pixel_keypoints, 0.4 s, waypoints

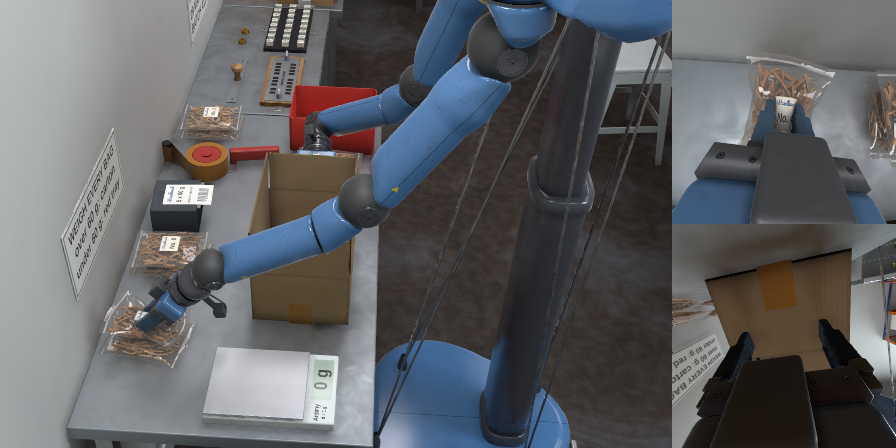R -55 -67 1969, -6 81 -59, 100 5 -2, 94. L -381 191 1683, -67 48 57, 20 -63 75, 27. Base. Camera 2112, 2 -77 -64

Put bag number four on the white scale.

R480399500452455500500458500 L348565471318595471311617473 B500500500
